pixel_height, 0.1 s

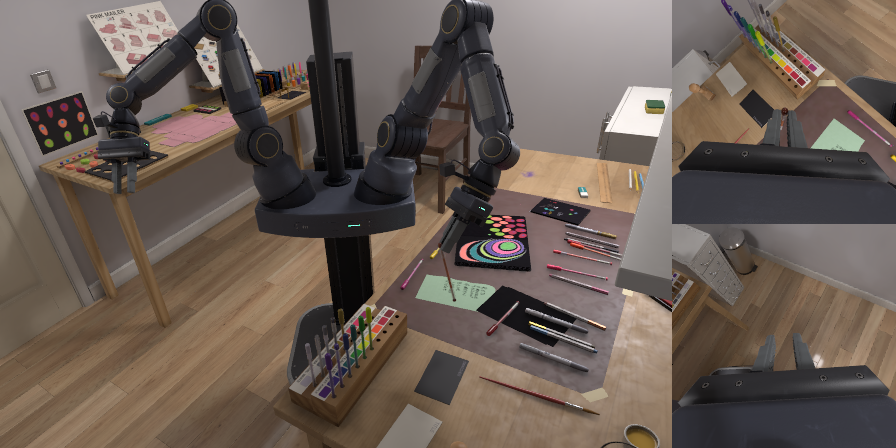R -566 473 1042, -3 80 -60, -100 0 5, 24. L 179 586 853, -53 80 -27, -16 22 96, 8. Base. Camera 820, -5 51 86, 100 10 0

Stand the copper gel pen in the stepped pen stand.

R123188347 L426247238501493518492 B500500500
